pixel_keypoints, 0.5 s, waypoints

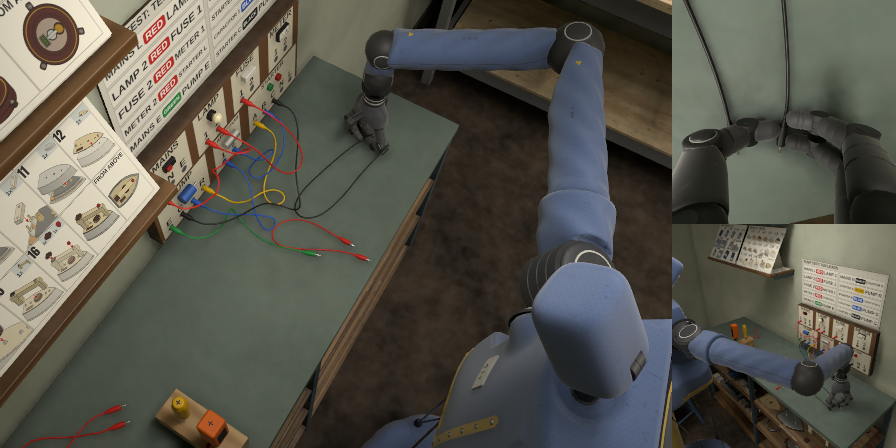R 84 -240 1839, -8 48 87, -61 -72 33, 6, tips 0 -16 158, 15 12 160, -15 13 160. Base. Camera 1489, 7 -48 -87

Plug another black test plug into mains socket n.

R535335502531378502526371501t500508496i500493497m500493497 B500500500
